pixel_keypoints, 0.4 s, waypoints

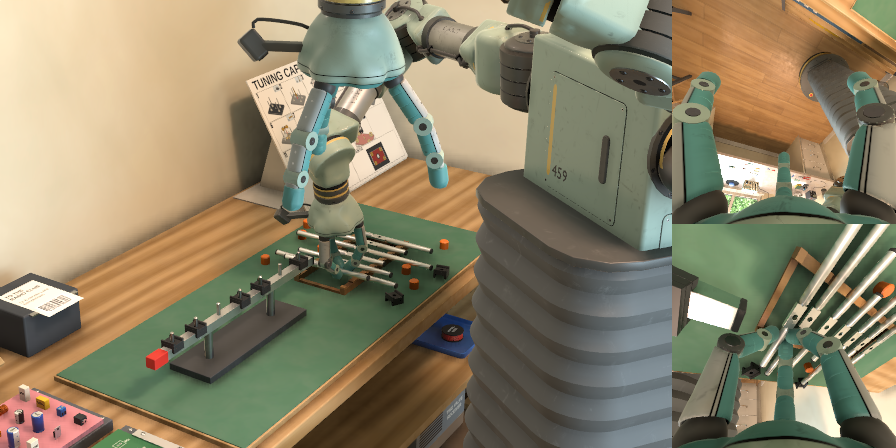R 10 74 1963, 11 82 56, 52 -53 67, 7, tips 0 -15 147, 8 6 147, -7 7 147. L 13 -51 1042, -1 92 40, -38 -37 85, 142, tips 0 82 147, 71 -41 147, -71 -41 147. Base. Camera 906, 1 -92 -40

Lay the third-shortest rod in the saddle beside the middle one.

R484415464492507469498497466t500510494i497493497m504493497 L515228500482376500550464500 B500500500
